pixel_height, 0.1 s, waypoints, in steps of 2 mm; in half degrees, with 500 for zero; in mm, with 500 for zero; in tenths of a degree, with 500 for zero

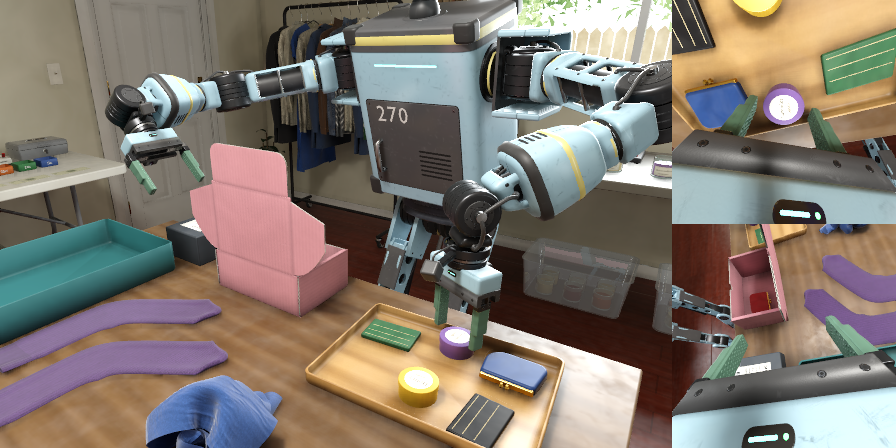R -343 263 960, 57 70 -43, -59 -1 -81, 110. L 193 431 651, -1 100 0, -47 -1 88, 72. Base. Camera 1277, 0 35 94, 100 1 0

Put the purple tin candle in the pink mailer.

R175180507500501501500 L456338413500502500500 B500500500
